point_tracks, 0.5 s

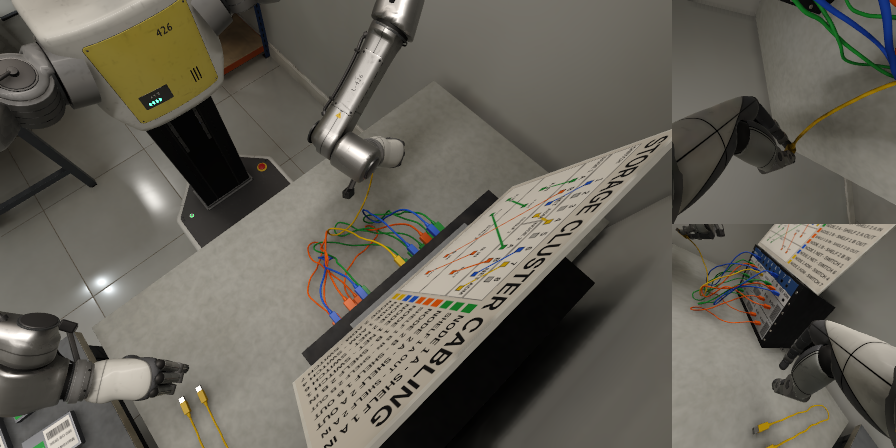R -320 286 695, 26 33 91, 97 -5 -25, 8, tips 16 34 134, 17 68 135, 7 47 80, -11 43 71. L 101 -190 899, -21 -39 90, -97 -3 -24, 0, tips 16 -38 135, 19 -60 137, 7 -49 67, -12 -47 59. Base. Camera 941, -1 -38 -93
0: (125.3, 370.7, 0.585)
1: (167.9, 367.0, 0.698)
2: (179.7, 367.8, 0.691)
3: (0.016, 0.034, 0.134)
4: (0.017, 0.068, 0.135)
5: (0.007, 0.047, 0.080)
6: (-0.011, 0.043, 0.071)
10: (390.9, 159.7, 0.791)
11: (370.8, 148.7, 0.896)
12: (378.2, 149.3, 0.901)
13: (0.016, -0.038, 0.135)
14: (0.019, -0.060, 0.137)
15: (0.007, -0.049, 0.067)
16: (-0.012, -0.047, 0.059)
base: (0.000, 0.000, 0.000)

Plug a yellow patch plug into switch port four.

0: (125.8, 370.6, 0.586)
1: (168.2, 367.0, 0.698)
2: (180.2, 367.7, 0.691)
4: (0.017, 0.069, 0.136)
5: (0.007, 0.048, 0.080)
6: (-0.011, 0.044, 0.070)
10: (395.4, 163.1, 0.913)
11: (371.6, 158.8, 1.018)
12: (377.4, 155.8, 1.022)
13: (0.021, -0.068, 0.122)
14: (0.023, -0.029, 0.122)
15: (0.007, -0.049, 0.068)
16: (-0.012, -0.047, 0.060)
